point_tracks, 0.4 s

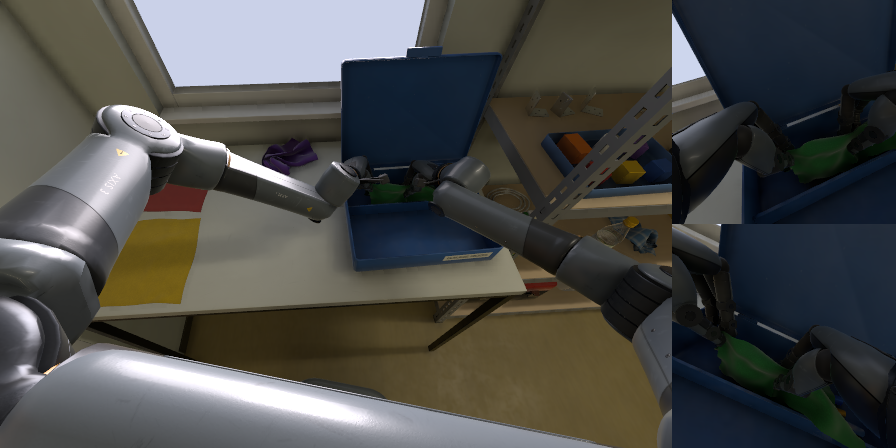R 200 -99 814, -28 47 83, -6 -88 48, 0, tips 16 35 125, 24 50 125, 6 54 126, -14 59 120. L 93 -112 797, 41 37 83, 6 90 -43, 0, tips 15 -34 124, 24 -49 125, 6 -50 125, -13 -48 121. Base. Head 10 56. Camera 1478, 0 -56 -83
0: (429.0, 160.4, 0.714)
1: (406.1, 191.1, 0.809)
2: (404.9, 185.3, 0.819)
3: (0.016, 0.035, 0.125)
4: (0.024, 0.050, 0.125)
5: (0.006, 0.054, 0.126)
6: (-0.014, 0.059, 0.120)
10: (353.0, 158.6, 0.697)
11: (369.0, 185.6, 0.792)
12: (368.2, 179.6, 0.801)
13: (0.015, -0.034, 0.124)
14: (0.024, -0.049, 0.125)
15: (0.006, -0.050, 0.125)
16: (-0.013, -0.048, 0.121)
base: (0.000, 0.000, 0.000)
head: (0.173, 0.978)

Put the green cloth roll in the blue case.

0: (427.8, 162.7, 0.720)
1: (405.3, 192.8, 0.815)
2: (404.1, 187.1, 0.825)
3: (0.018, 0.054, 0.119)
4: (0.023, 0.042, 0.121)
5: (0.006, 0.047, 0.123)
10: (352.4, 160.6, 0.702)
11: (368.3, 187.1, 0.798)
12: (367.5, 181.1, 0.807)
13: (0.020, -0.064, 0.112)
14: (0.023, -0.033, 0.117)
15: (0.006, -0.041, 0.121)
